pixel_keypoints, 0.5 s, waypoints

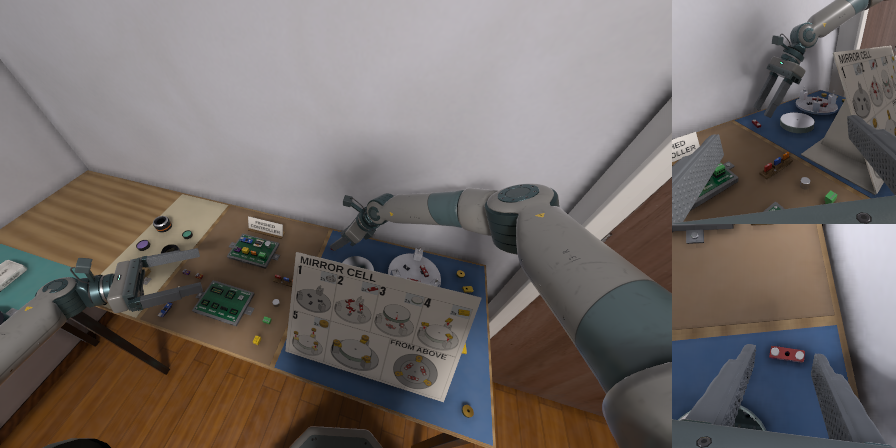R 13 56 965, -45 37 81, 53 -63 58, 58. L -354 115 703, 91 -18 38, 41 51 -76, 128. Base. Camera 1569, 0 -67 -74

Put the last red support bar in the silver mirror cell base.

R514505530492534528503512527 L304585499 B500500500
